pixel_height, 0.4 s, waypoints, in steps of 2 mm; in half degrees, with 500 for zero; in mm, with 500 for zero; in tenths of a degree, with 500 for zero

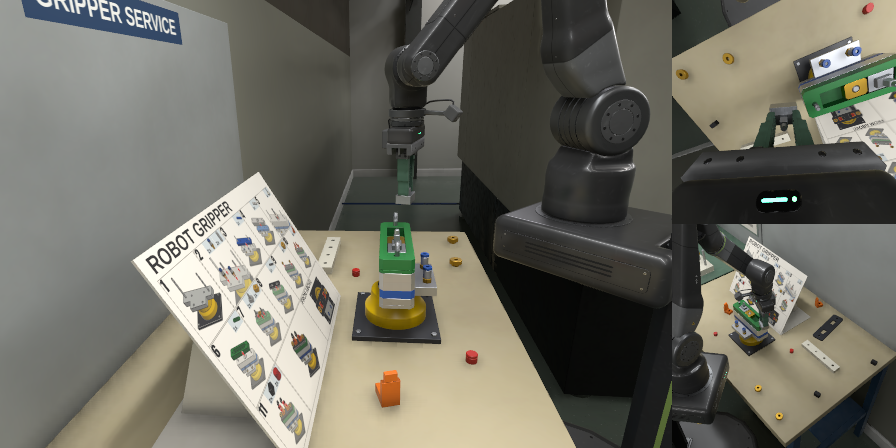R 132 201 815, 0 100 1, -39 0 -92, 23. Base. Camera 1201, -1 32 95, 100 3 0

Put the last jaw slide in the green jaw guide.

R397196500500471500477
